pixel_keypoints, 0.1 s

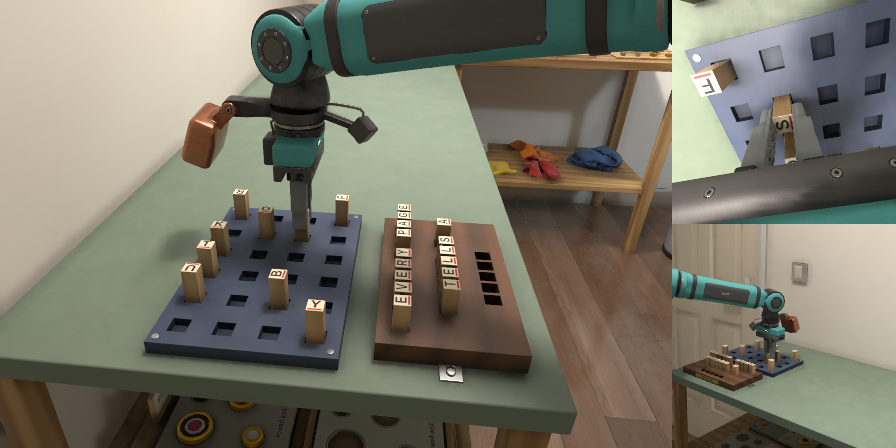R -47 -12 711, -1 88 48, -12 48 -87, 17. Camera 371, 1 -87 -49

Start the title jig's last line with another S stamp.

R463354496467475486464486507
